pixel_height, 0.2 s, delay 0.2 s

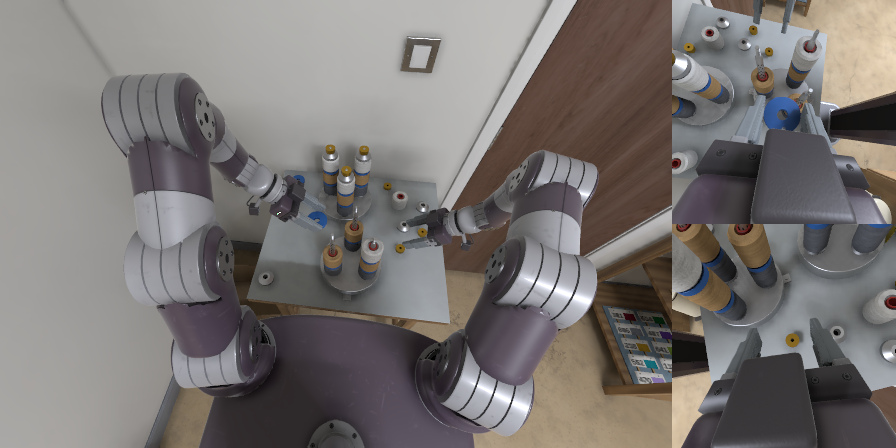R 225 716 427, -69 70 18, 27 2 96, 71. L -49 582 397, 70 72 -7, -11 1 -99, 52. Base. Camera 837, 0 84 54, 100 0 0

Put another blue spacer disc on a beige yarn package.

R409219086501501499500 L330222286499501499491 B500500500
